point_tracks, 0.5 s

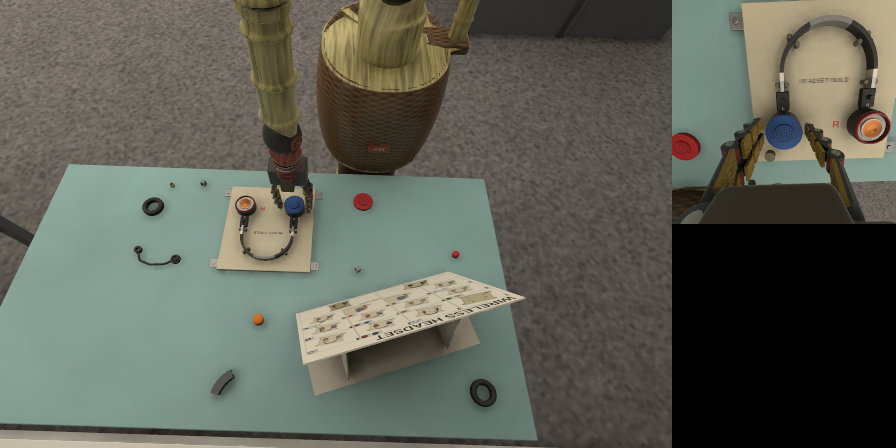R -118 -59 971, -2 46 89, -100 -3 -1, 66. Base. Camera 887, 2 -47 -88
0: (288.7, 177.2, 0.865)
1: (308.3, 202.5, 0.972)
2: (277.5, 201.6, 0.971)
base: (0.000, 0.000, 0.000)

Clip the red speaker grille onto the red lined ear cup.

0: (304.0, 166.4, 0.838)
1: (323.3, 193.6, 0.945)
2: (289.8, 192.6, 0.944)
